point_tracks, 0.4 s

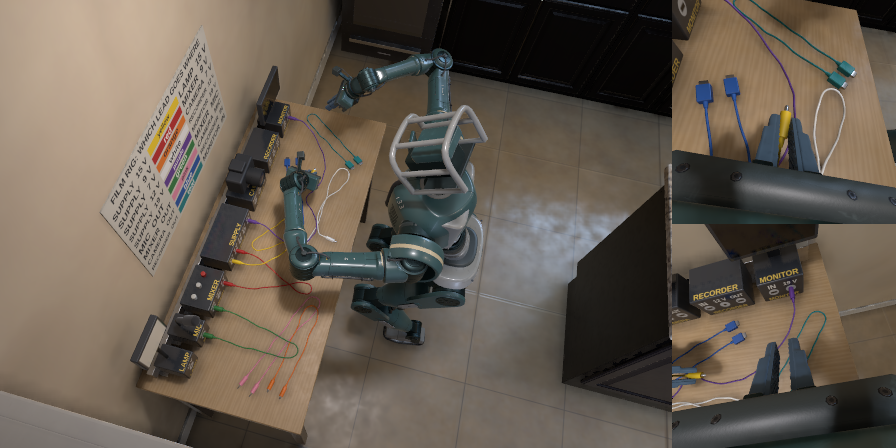R -21 -426 1843, -60 22 77, 26 -86 45, 12. L -88 -181 1856, 27 -25 93, 92 36 -16, 12. Base. Camera 2429, 2 -45 -89
0: (350.1, 90.0, 1.751)
1: (328.0, 107.3, 1.836)
2: (330.4, 100.5, 1.850)
10: (299.6, 178.7, 1.744)
11: (314.5, 174.4, 1.853)
12: (306.6, 171.4, 1.858)
base: (0.000, 0.000, 0.000)

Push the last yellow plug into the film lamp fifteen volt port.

0: (350.2, 90.1, 1.751)
1: (328.0, 107.4, 1.836)
2: (330.4, 100.6, 1.850)
10: (294.2, 188.1, 1.655)
11: (304.8, 180.9, 1.767)
12: (299.1, 179.6, 1.769)
